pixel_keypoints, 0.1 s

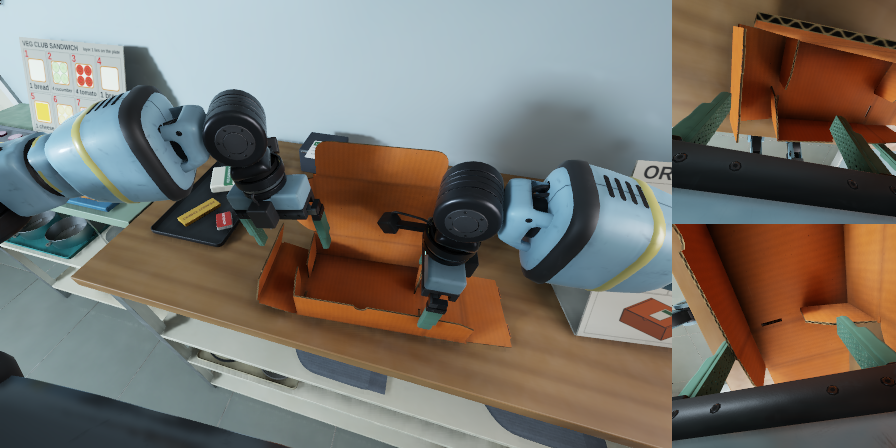R 153 110 480, 1 65 76, 21 -74 63, 110. L -75 25 483, 21 67 72, 96 2 -29, 110. Base. Camera 493, 0 -70 -71

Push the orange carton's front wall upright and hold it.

R606537526588654512587555517 L416429521482515493414518501 B500500500
